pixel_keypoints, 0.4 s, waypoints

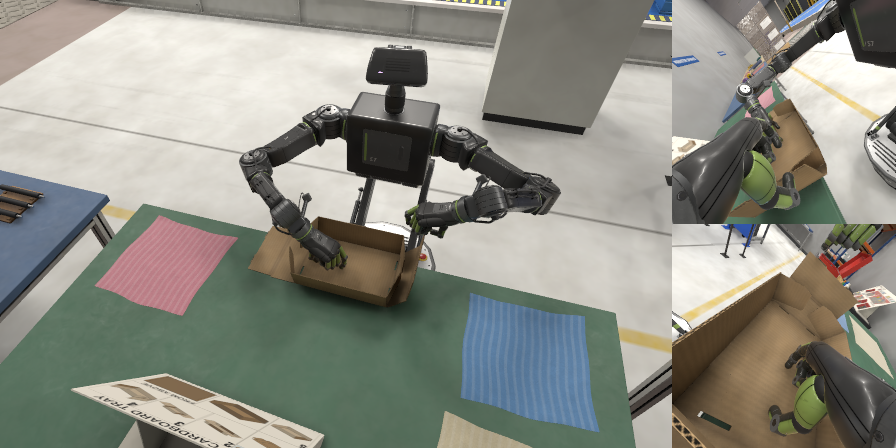R -22 117 1261, 4 69 72, 95 20 -24, 40, tips 15 10 117, 15 87 121, 6 44 74, -10 40 66, -22 39 59. L 233 20 1152, -18 62 76, 93 36 -8, 25, tips 17 -19 106, 17 -75 108, 6 -43 75, -10 -40 66, -21 -39 59. Base. Camera 1014, -2 -68 -73

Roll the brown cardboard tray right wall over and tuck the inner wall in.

R490522508480557509502564508t500499500i501500502m500501500r500500499l500500500 L600466500604521497564499502t499530517i503470516m498445551r496446556l495460547
